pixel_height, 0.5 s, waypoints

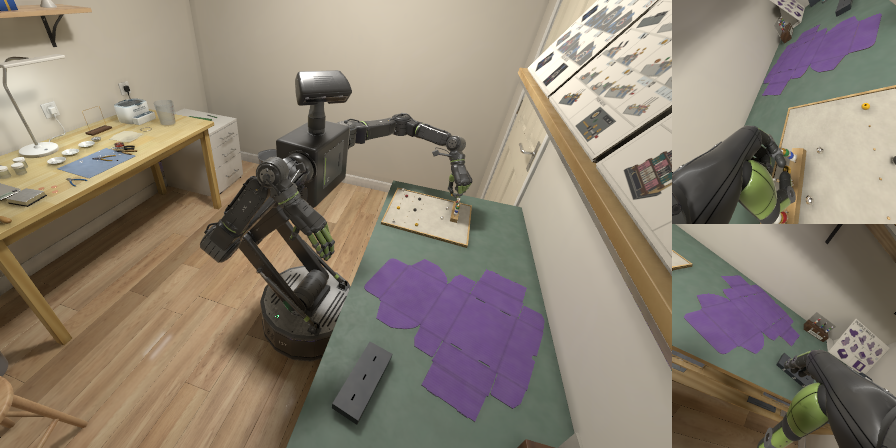R -31 584 682, 0 100 0, 89 0 -45, 96, tips 15 -12 123, 21 106 124, 4 106 125, -13 107 122, -28 104 102. L 560 733 1222, 0 100 0, -25 0 97, 1, tips 17 -34 106, 19 -57 108, 7 -45 65, -10 -42 57, -22 -42 52. Base. Camera 835, 4 60 80, 100 -6 0

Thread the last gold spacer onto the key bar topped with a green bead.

R311243251 L460195099500490499499t501498499i501502499m500501501r500500501l501501500 B500500500
